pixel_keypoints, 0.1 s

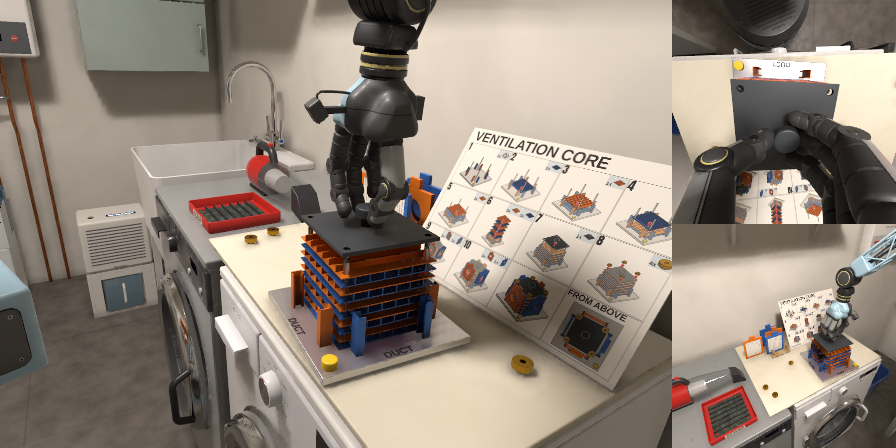R 47 -27 626, -7 90 43, -41 -42 81, 29, tips 0 -24 176, 30 15 176, 0 29 180, -30 14 176. Base. Camera 402, 3 -93 -36

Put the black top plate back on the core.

R541350501538482511527468492t500511496i500500500m500481494r500500500 B500500500
